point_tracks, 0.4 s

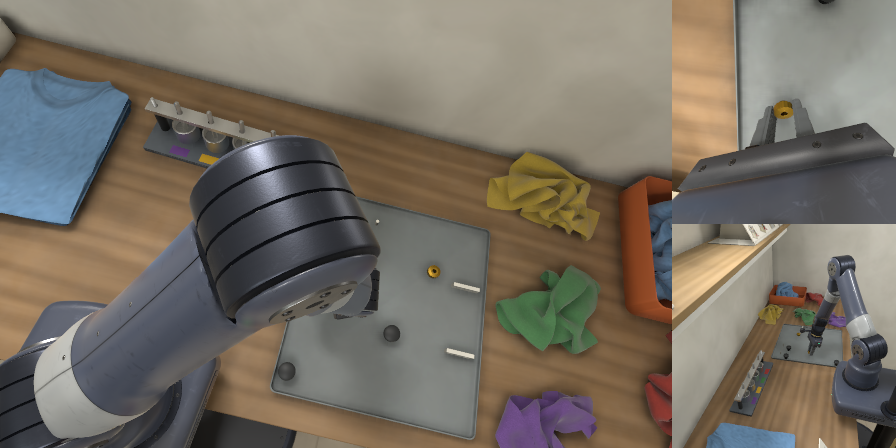R -6 136 788, -14 19 97, 98 -13 17, 26. Base. Camera 812, 11 -37 -92
0: (341.6, 290.4, 0.671)
1: (320.3, 294.1, 0.784)
2: (343.1, 290.4, 0.791)
base: (0.000, 0.000, 0.000)

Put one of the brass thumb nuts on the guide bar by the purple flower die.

0: (337.1, 271.5, 0.682)
1: (322.2, 296.1, 0.783)
2: (340.9, 292.8, 0.790)
